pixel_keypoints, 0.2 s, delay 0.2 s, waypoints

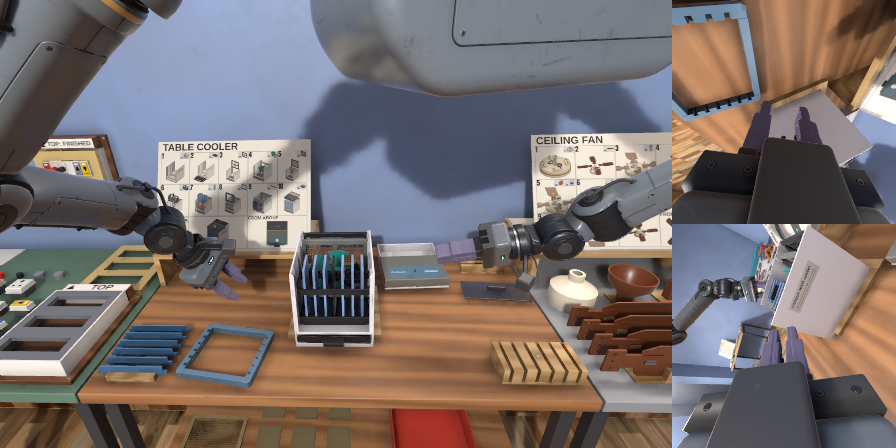R 212 60 752, -94 17 28, 33 48 81, 10. L -219 137 819, 43 60 67, 29 -80 53, 32. Base. Camera 608, -3 -90 -44

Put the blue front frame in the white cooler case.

R668528498604536497605548503 L378554533406598524396625513 B500500500
